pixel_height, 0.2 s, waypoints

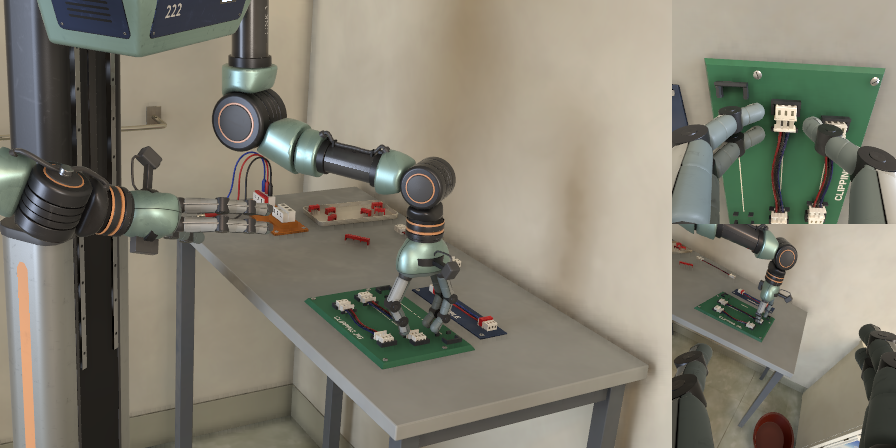R -111 457 1212, 78 29 56, 62 -45 -64, 126, tips 0 -75 146, 12 74 147, -12 74 147. L 175 698 1471, 2 100 -2, -88 1 -48, 34, tips 0 26 145, 12 -25 146, -12 -25 147. Base. Camera 736, 2 34 94, 100 -6 0

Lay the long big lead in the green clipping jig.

R225227279500500500500 L419311056494500487501t500500500i500500500m500500500 B500500500
